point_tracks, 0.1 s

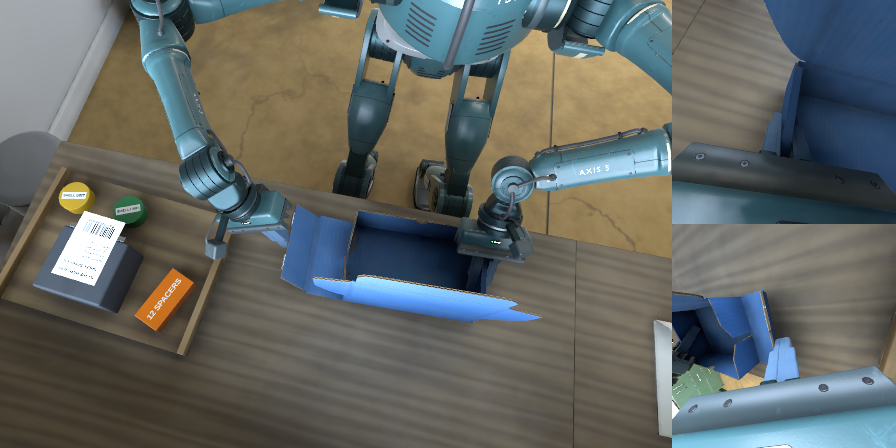R -88 28 813, 45 48 75, -87 8 48, 0. L 250 111 822, -12 87 48, -99 -16 4, 9. Base. Camera 828, 2 -36 -93
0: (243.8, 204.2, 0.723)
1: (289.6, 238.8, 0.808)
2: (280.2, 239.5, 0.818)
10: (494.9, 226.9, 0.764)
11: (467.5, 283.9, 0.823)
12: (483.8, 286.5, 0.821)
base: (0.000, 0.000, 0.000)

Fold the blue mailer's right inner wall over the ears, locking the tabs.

0: (246.8, 205.8, 0.722)
1: (293.4, 239.8, 0.807)
2: (284.1, 240.6, 0.816)
10: (493.0, 228.1, 0.775)
11: (468.4, 285.0, 0.832)
12: (479.6, 286.9, 0.831)
